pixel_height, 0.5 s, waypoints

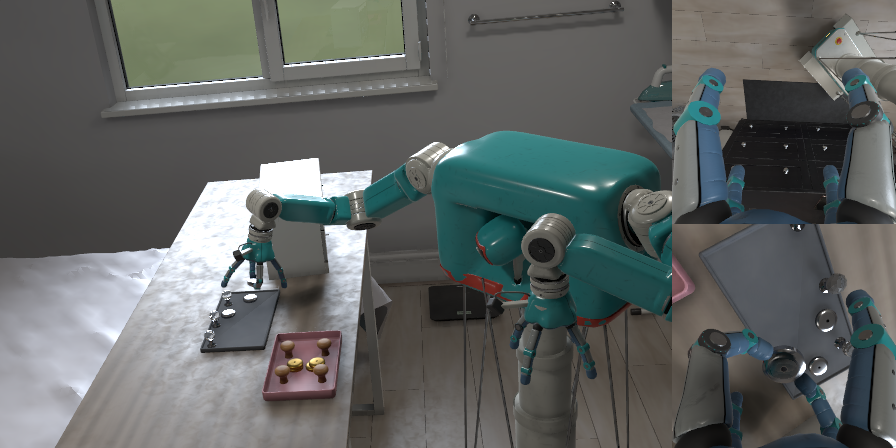R -308 958 1810, -24 97 -5, -25 -1 97, 32, tips 0 -22 111, 75 0 122, 0 24 111, -76 0 121. L 273 790 1141, 2 100 -1, -69 2 73, 126, tips 0 73 123, 73 0 123, 0 -73 123, -73 0 123. Base. Camera 1065, -4 41 91, 99 11 0

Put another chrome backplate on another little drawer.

R283219233463531544486t500514490i500500500m500480488r500500500 L551356275t500500500 B500500500
